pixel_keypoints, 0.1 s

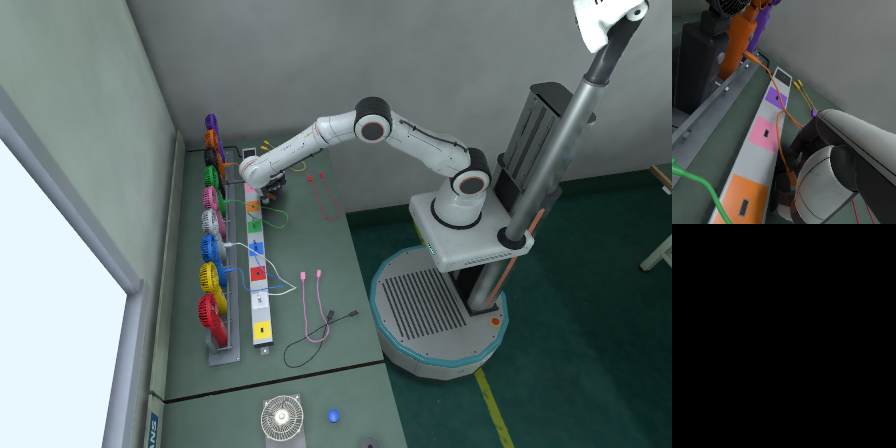R -263 -103 1559, 5 64 77, 0 -77 64, 0, tips 24 53 155, 26 81 158, 9 61 105, -14 57 94, -30 55 85. Base. Camera 1137, -1 -64 -77

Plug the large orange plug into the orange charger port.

R426425500t500503497i500496497m500500498r500500498l500500498
